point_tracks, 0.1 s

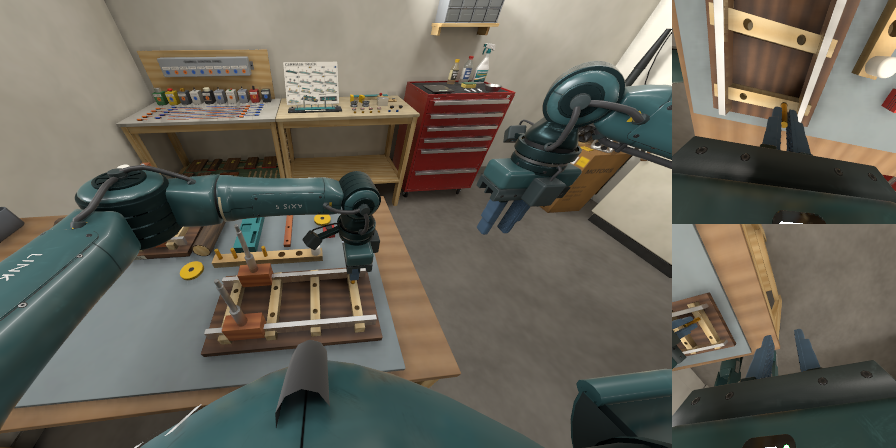R 286 3 403, 0 74 67, 100 -5 6, 30. L 40 108 503, 2 74 67, -9 -67 74, 9. Base. Camera 511, 0 -74 -67
0: (534.2, 163.2, 0.322)
1: (481.0, 225.4, 0.401)
2: (507.2, 223.9, 0.404)
10: (354.7, 232.9, 0.423)
11: (351.7, 265.8, 0.514)
12: (353.6, 276.3, 0.493)
base: (0.000, 0.000, 0.000)

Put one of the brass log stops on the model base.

10: (354.6, 234.1, 0.425)
11: (351.9, 268.1, 0.513)
12: (353.2, 275.5, 0.498)
